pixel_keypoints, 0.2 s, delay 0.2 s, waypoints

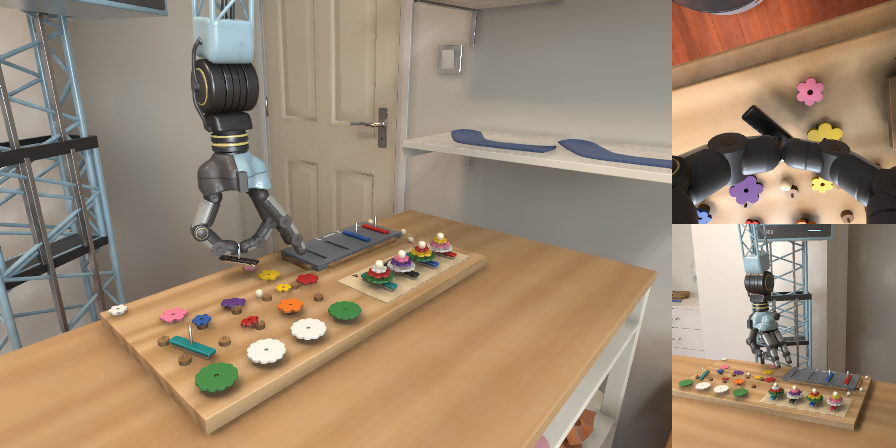R -168 48 786, 2 95 31, 89 -16 42, 0, tips 0 -14 157, 30 102 173, 0 9 160, -30 102 173. Camera 373, -1 -95 -32

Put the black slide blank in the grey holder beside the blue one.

R418427528417527524428524522t500503498i500497501m500496497r500497501
